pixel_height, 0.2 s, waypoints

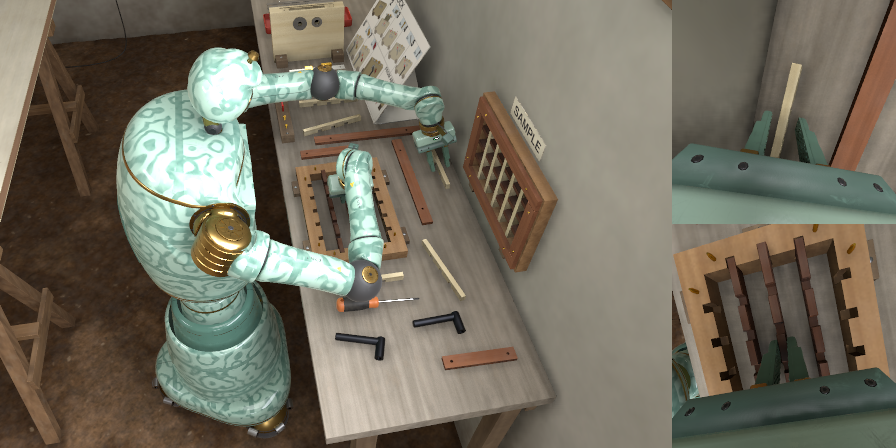R 37 1157 1068, -7 93 36, 98 0 18, 11. L 309 1167 1212, 27 95 -15, -95 24 -19, 33. Base. Camera 1196, 1 76 64, 100 -1 0

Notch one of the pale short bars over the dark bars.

R346198033498500500489 L438165023499500500500 B500500500
